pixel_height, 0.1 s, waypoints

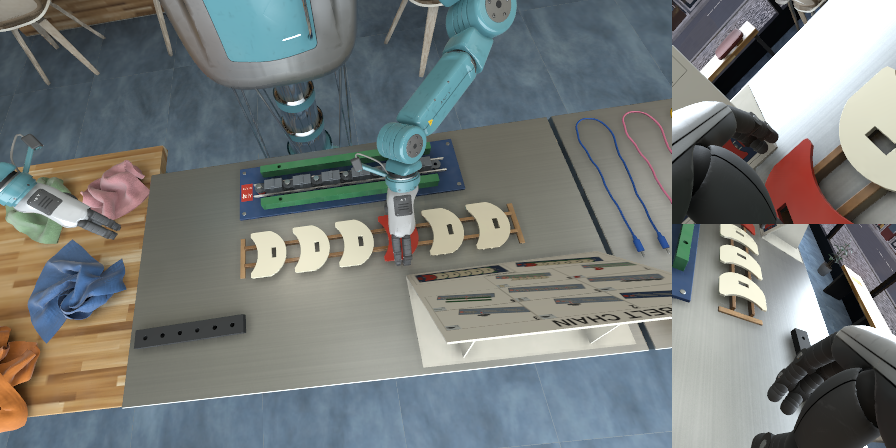R -548 583 248, 0 100 0, 87 0 -50, 27, tips 15 26 124, 23 68 125, 6 68 125. L 68 694 249, 0 100 0, -11 0 99, 96, tips 15 21 118, 21 -115 119, 5 -115 121. Base. Camera 736, -9 93 37, 100 10 0

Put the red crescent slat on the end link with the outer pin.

R105224153500501500501t500499500i500500500m500500500 L395234031501500500500t500500500i500500500m500500500 B500500500
